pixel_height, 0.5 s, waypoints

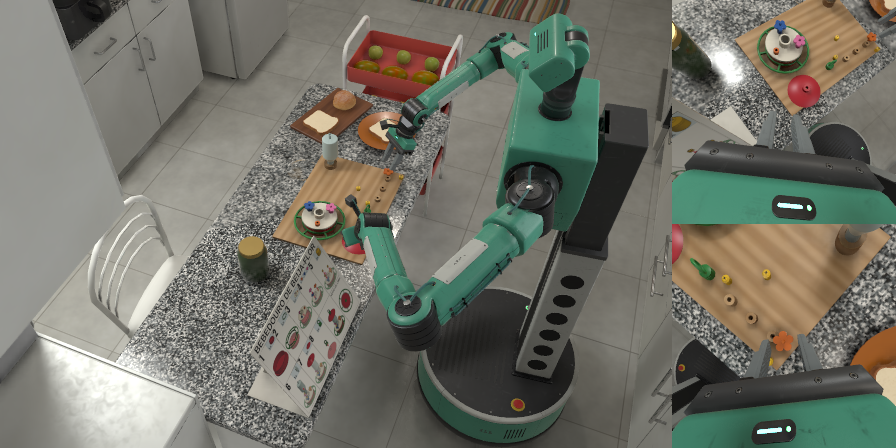R 163 1578 1668, -37 91 -19, -46 -1 89, 40. L 34 1446 1220, -21 82 53, 92 -1 38, 22. Base. Camera 1647, -1 75 66, 100 1 0

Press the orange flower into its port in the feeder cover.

R388162067500497500500 L354236201500500500500 B500500500
